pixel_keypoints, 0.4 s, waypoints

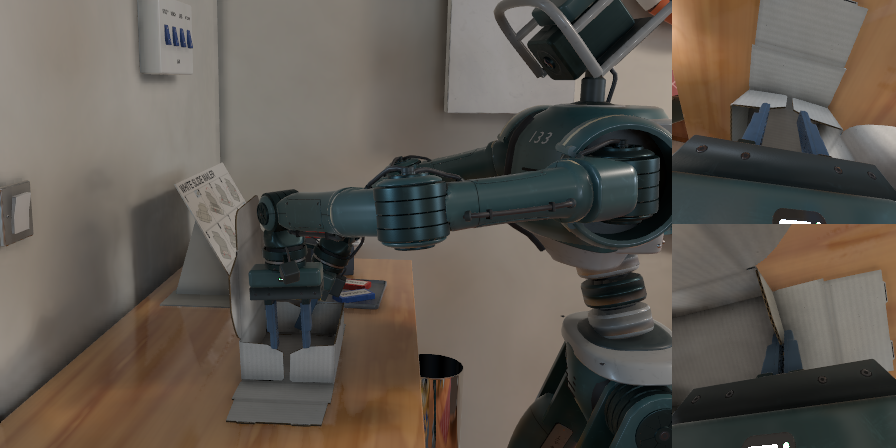R -65 188 1404, -39 90 20, 7 -19 98, 4. L -72 184 1167, 5 98 20, -100 3 9, 39. Base. Camera 480, 1 -98 -19

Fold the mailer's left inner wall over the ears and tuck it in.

R489562501465647503466642499 L447561497433670497472669496 B500500500
